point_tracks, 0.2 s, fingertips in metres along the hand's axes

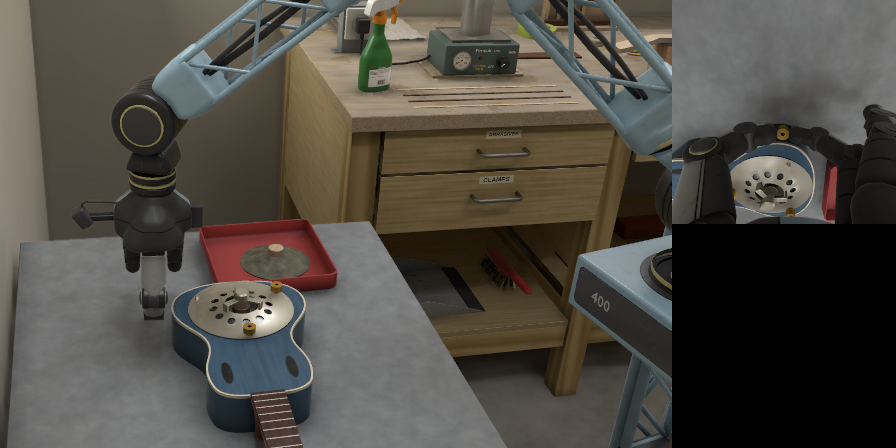R -252 109 1306, -8 89 45, -17 -46 87, 13, tips 0 -21 158, 30 108 169, 0 16 160, -30 108 169. Camera 780, 7 -88 -46
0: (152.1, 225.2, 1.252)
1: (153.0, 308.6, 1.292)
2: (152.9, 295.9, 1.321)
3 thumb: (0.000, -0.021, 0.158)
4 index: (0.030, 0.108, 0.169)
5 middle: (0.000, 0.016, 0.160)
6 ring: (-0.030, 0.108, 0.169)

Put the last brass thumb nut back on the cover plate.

0: (177.1, 204.2, 1.252)
1: (177.7, 285.9, 1.298)
2: (177.3, 278.5, 1.315)
3 thumb: (0.000, -0.019, 0.157)
4 index: (0.030, 0.109, 0.169)
5 middle: (0.000, 0.013, 0.159)
